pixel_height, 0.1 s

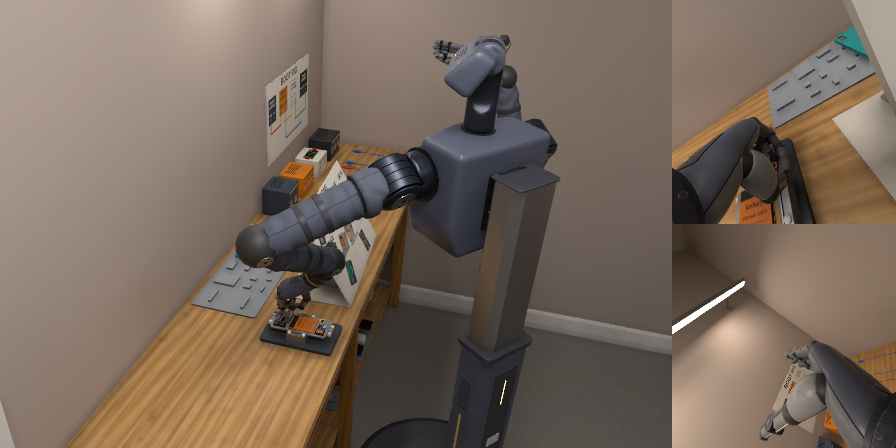R 330 503 1954, -99 -11 10, 11 -5 99, 96, tips 15 -12 123, 21 106 124, 4 106 125, -13 107 122, -28 104 102. L -82 1097 1426, -1 100 6, 99 2 -17, 0, tips 17 -40 107, 19 -52 108, 6 -44 74, -10 -40 66, -21 -39 60. Base. Camera 1135, 2 50 87, 100 -4 0

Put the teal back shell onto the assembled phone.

R438049631500500500500 L291309037t500499498i500503498m500500498r500499498l500500498 B500500500
